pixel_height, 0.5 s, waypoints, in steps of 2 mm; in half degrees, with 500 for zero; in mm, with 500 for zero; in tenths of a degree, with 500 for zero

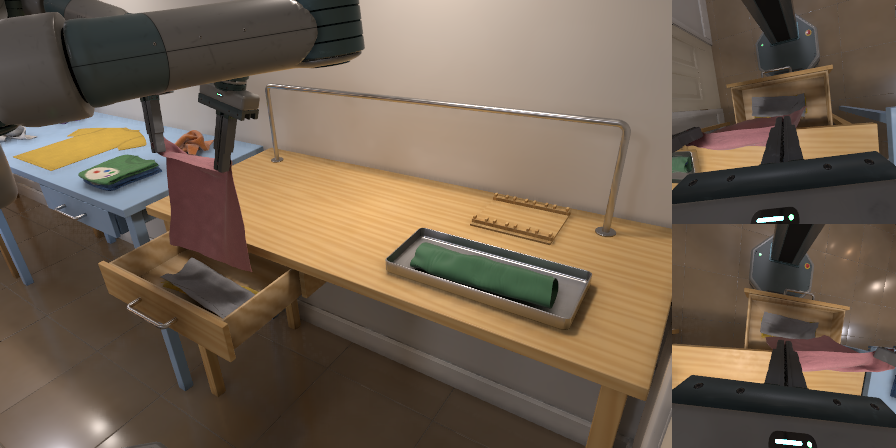R -273 377 984, -27 96 -5, -77 -18 61, 2. L -449 369 1108, 3 96 -29, -80 19 57, 2. Base. Camera 1419, -4 48 88, 100 8 0

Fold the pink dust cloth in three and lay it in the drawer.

R226170512501500499501 L164155513502500500501 B500500500
